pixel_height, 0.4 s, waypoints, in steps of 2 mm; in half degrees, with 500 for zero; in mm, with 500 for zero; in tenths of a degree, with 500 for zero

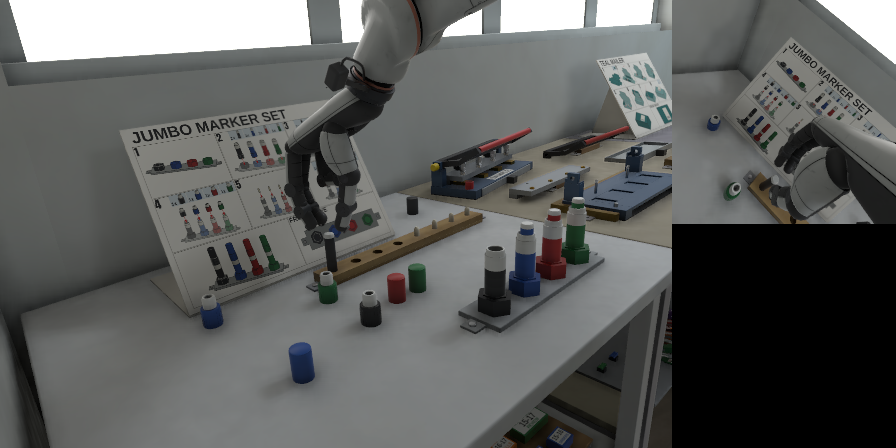R -33 210 660, 0 100 0, -77 0 64, 31, tips 21 41 177, 34 93 178, 9 93 178, -14 57 94, -30 56 84. Base. Camera 1167, -3 32 95, 100 10 0

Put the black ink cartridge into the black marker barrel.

R328231466500500500500t500500500r500500500l500500500 B500500500
